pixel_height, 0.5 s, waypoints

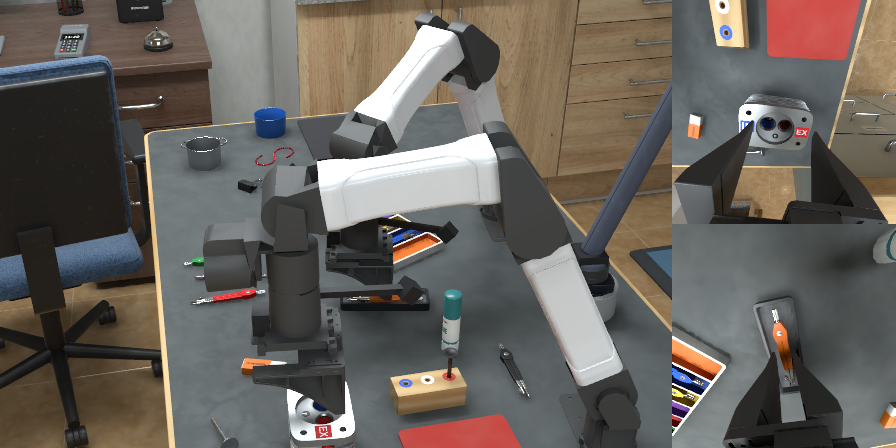R 71 790 1159, 0 100 0, -1 0 -100, 21. L -6 693 822, 2 100 -3, 6 -3 -100, 75. Camera 815, -1 50 87, 100 1 0

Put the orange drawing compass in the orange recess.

R386294016 L336383121
